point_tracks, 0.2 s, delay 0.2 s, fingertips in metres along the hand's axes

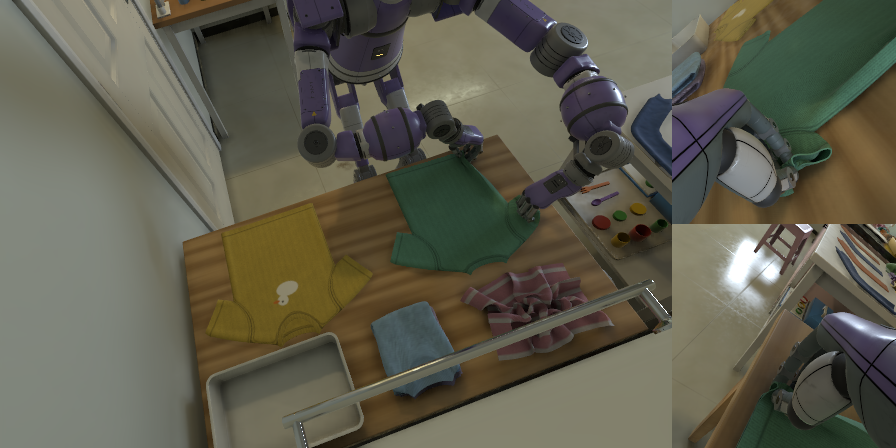R 357 -199 1061, 12 49 86, 94 -34 6, 0, tips 16 45 120, 21 60 125, 4 59 124, -12 57 122. L 496 -38 950, 11 49 86, 94 -33 7, 0, tips 18 -43 121, 21 -58 124, 4 -54 123, -12 -55 122. Base. Camera 872, -11 -49 -86
0: (467.2, 123.3, 0.958)
1: (456.2, 154.7, 1.061)
2: (462.7, 152.5, 1.062)
3 thumb: (0.016, 0.045, 0.120)
4 index: (0.021, 0.060, 0.125)
5 middle: (0.004, 0.059, 0.124)
6 ring: (-0.012, 0.057, 0.122)
10: (545.7, 180.5, 0.847)
11: (531.4, 206.9, 0.951)
12: (524.3, 209.4, 0.950)
13 thumb: (0.018, -0.043, 0.121)
14 index: (0.021, -0.058, 0.124)
15 middle: (0.004, -0.054, 0.123)
16 ring: (-0.012, -0.055, 0.122)
base: (0.000, 0.000, 0.000)

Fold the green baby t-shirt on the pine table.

0: (465.6, 124.8, 0.960)
1: (454.4, 156.1, 1.063)
2: (460.8, 153.9, 1.065)
3 thumb: (0.018, 0.065, 0.111)
4 index: (0.019, 0.041, 0.118)
5 middle: (0.004, 0.051, 0.121)
6 ring: (-0.012, 0.056, 0.122)
10: (543.3, 182.0, 0.849)
11: (529.5, 208.2, 0.954)
12: (522.4, 210.7, 0.952)
13 thumb: (0.019, -0.066, 0.110)
14 index: (0.020, -0.039, 0.118)
15 middle: (0.004, -0.049, 0.121)
16 ring: (-0.012, -0.053, 0.122)
